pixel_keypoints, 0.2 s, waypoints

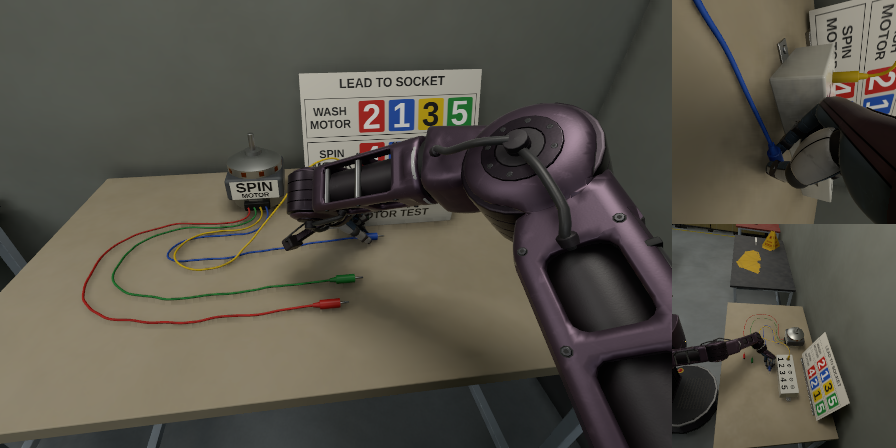R 54 20 609, 61 60 51, -11 -58 81, 2, tips 13 28 105, 14 50 106, 5 37 58, -8 34 52, -17 33 47. Base. Head -1 35. Camera 384, 0 -81 -58

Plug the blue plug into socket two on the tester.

R507399454529487479528479471t501506498i501491497m500500498r500500498l500501498 B500500500 E502501
